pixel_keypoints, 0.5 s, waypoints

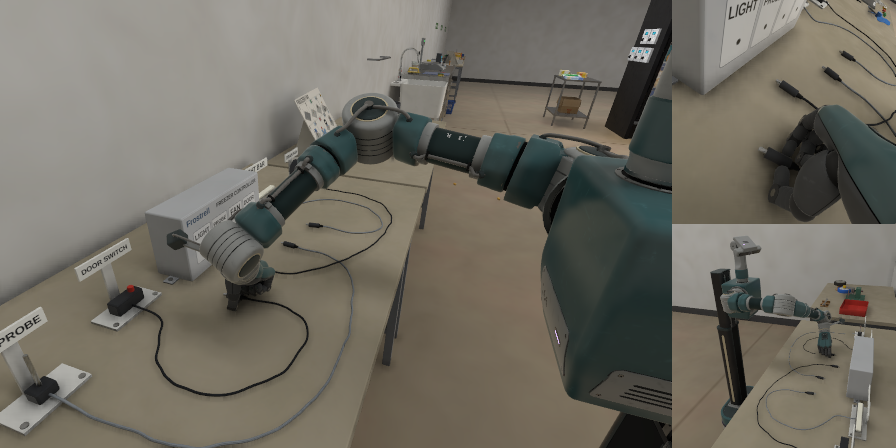R -194 154 733, -23 85 48, 19 -44 87, 4, tips 17 33 106, 18 60 108, 7 43 74, -10 40 66, -21 39 59. Base. Camera 478, 3 -89 -46

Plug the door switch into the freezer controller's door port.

R410541500402617504405608497t503524484i505476483m500500497r500500497l501500497 B500500500
